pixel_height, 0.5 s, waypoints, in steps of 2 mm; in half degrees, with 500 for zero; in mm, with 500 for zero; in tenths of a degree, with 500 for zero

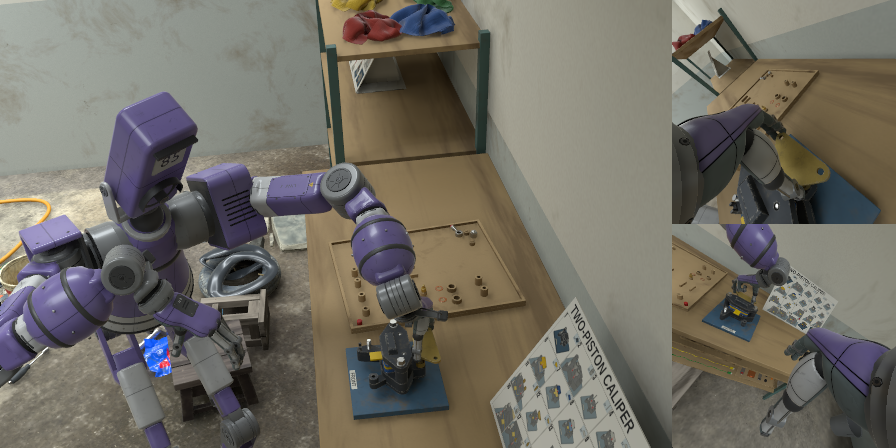R -298 925 1003, 1 100 0, 99 -1 -14, 96, tips 15 -12 123, 21 106 124, 4 106 125, -13 107 122. L 99 1096 1191, 3 100 -2, -29 -1 -96, 83, tips 15 1 125, 24 -98 126, 6 -95 126, -10 -43 56. Base. Camera 2014, -4 55 83, 100 7 0

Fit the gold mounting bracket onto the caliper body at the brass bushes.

L421345451499500499485t501485501i497508501m500508500r500501500 B500500500
